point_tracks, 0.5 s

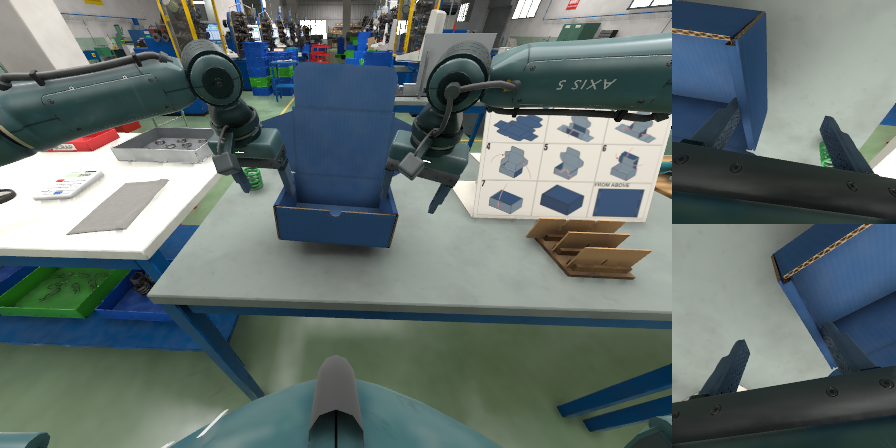R 140 -48 433, -2 60 80, -93 -31 20, 83. L -139 -75 458, 9 56 82, -98 -10 18, 87. Base. Head 0 40. Camera 361, 0 -76 -65
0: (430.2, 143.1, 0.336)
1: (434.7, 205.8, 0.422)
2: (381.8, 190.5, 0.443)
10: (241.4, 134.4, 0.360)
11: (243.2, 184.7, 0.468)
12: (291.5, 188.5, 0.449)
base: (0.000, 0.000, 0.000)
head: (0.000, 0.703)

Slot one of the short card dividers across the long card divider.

0: (424.8, 143.8, 0.338)
1: (415.6, 201.2, 0.430)
2: (392.1, 194.9, 0.439)
10: (245.2, 135.5, 0.362)
11: (252.1, 185.6, 0.468)
12: (287.4, 188.6, 0.454)
